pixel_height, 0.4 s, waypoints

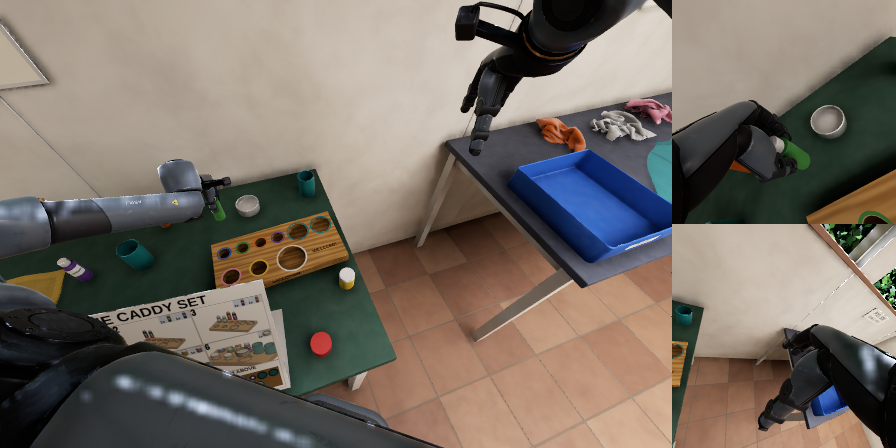R 220 234 382, 0 100 0, 28 0 96, 96, tips 17 -13 122, 29 106 123, 6 107 125, -18 107 121. L -369 596 545, -1 100 0, 36 0 -93, 25, tips 17 -26 123, 25 -67 125, 6 -67 124, -13 -42 57. Base. Head 16 52. Camera 731, 0 79 62, 100 0 0

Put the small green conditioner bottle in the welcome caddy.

R474124497500500500500t500500500 L232227128499500500485t501489498i500506498m500504499r500501500 B500500500
